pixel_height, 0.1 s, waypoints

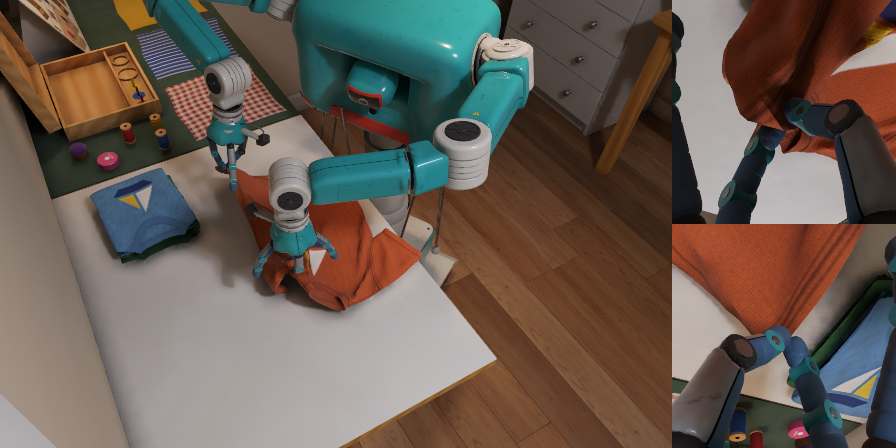R -232 865 911, -14 99 -7, -95 -15 -28, 0, tips 0 -4 124, 75 0 122, 0 8 128, -83 0 119. L -73 880 652, 0 100 0, -28 0 96, 2, tips 0 8 123, 75 0 122, 0 -7 123, -76 0 122. Base. Camera 982, 0 76 65, 100 0 0

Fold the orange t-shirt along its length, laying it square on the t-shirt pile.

R212179067t500511494i500500500m500479489r498500499 L278268077500500500498t500492496i501500500m500510494r500500500 B500500500
